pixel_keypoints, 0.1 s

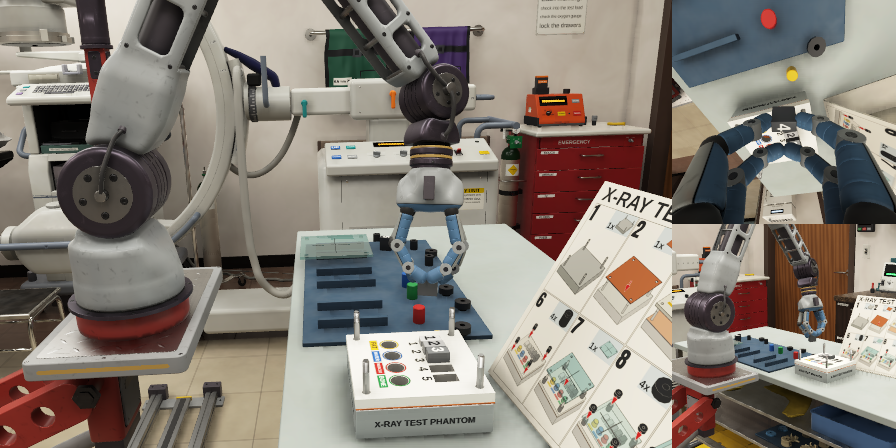R 129 71 762, -3 100 0, 98 3 -20, 23, tips 18 -19 146, 18 20 146, -18 6 142, -18 -7 142. Base. Camera 405, -3 -96 -26

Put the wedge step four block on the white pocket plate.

R598466407588605402609605411t500511496i500485494m500497499r500503499 B500500500
